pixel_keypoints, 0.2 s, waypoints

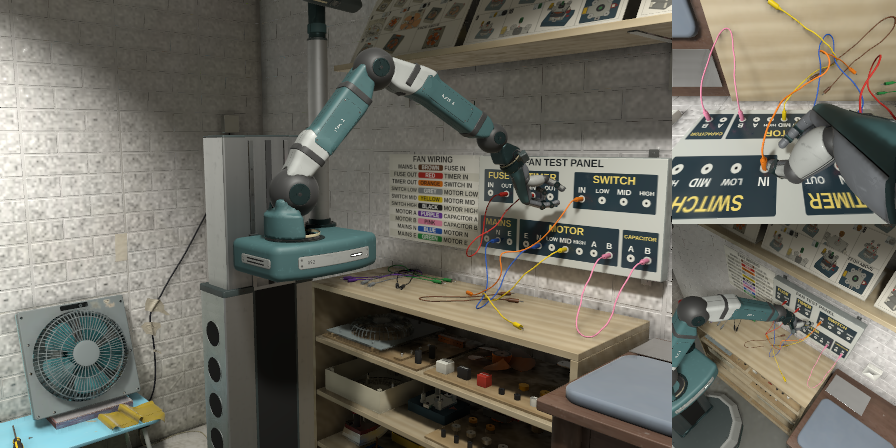R 575 -74 1569, 98 17 7, -18 89 42, 12, tips 16 27 124, 15 66 125, 7 43 68. Base. Camera 457, -1 -99 -14

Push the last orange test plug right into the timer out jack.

R662438502710448490706459492t500499500i500501500m499500502 B500500501
